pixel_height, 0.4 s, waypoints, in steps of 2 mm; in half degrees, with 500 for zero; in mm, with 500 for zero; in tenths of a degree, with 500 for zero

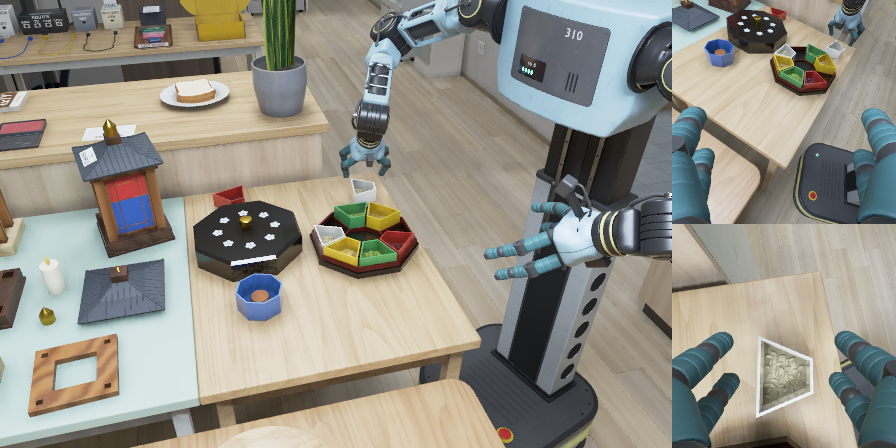R 71 720 1292, -5 85 52, 99 0 11, 75, tips 19 -46 131, 19 46 131, -19 45 131, -19 -45 131. L 284 515 697, -54 54 64, 69 -15 71, 112, tips 19 66 131, 19 -66 131, -19 -66 131, -19 66 131. Base. Camera 1611, 0 57 82, 100 0 0

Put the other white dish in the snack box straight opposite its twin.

R363166444500501500499t500502500i500498500m500498500r500502500 L521239548500500500500 B500500500
